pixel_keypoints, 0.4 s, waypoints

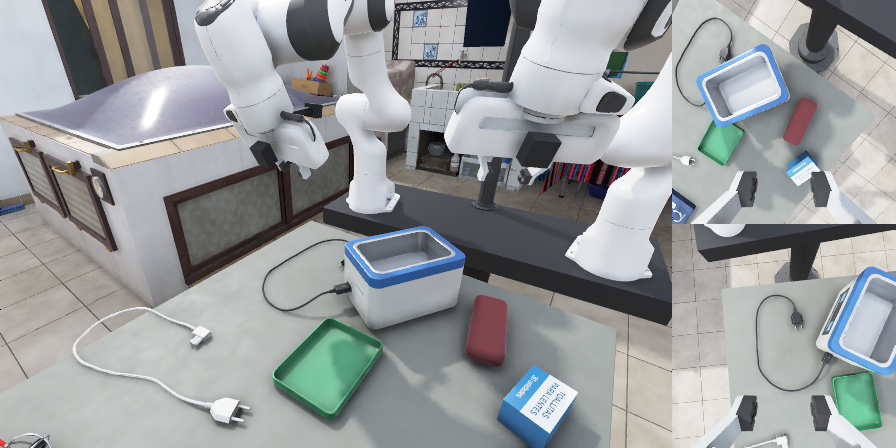R -81 -107 658, 29 66 69, 73 32 -61, 45. L 245 -72 497, -7 73 68, 100 8 1, 45. Camera 475, -1 -89 -46

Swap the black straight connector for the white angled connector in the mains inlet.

R433469517467515512481538495 L669408687648475701614480678
